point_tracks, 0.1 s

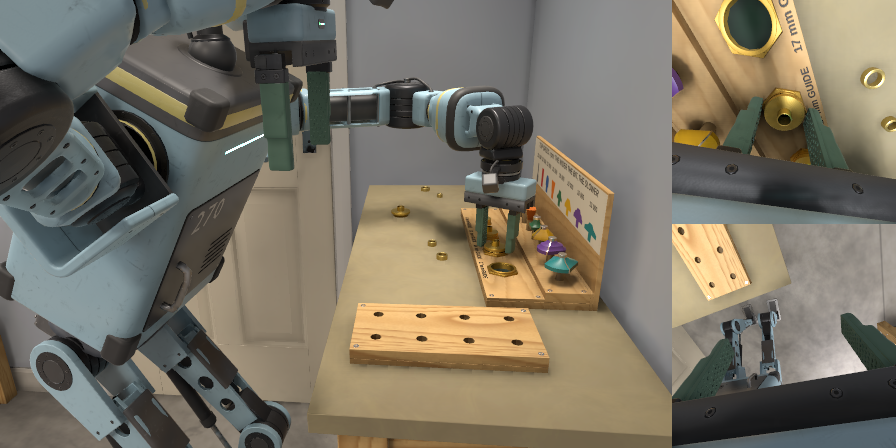R -32 -78 505, 4 94 33, -25 33 -91, 110. L 289 33 949, 4 94 33, -75 -19 63, 44. Base. Camera 396, -4 -94 -33
0: (293.5, 8.0, 0.465)
1: (320.4, 131.1, 0.564)
2: (278.2, 156.7, 0.445)
10: (499.4, 177.1, 0.909)
11: (478.6, 237.7, 0.969)
12: (511.7, 245.3, 0.929)
base: (0.000, 0.000, 0.000)

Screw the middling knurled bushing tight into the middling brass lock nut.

0: (293.5, 8.2, 0.465)
1: (320.4, 131.3, 0.564)
2: (278.3, 157.0, 0.445)
10: (499.4, 176.8, 0.909)
11: (476.7, 240.2, 0.956)
12: (513.2, 242.0, 0.942)
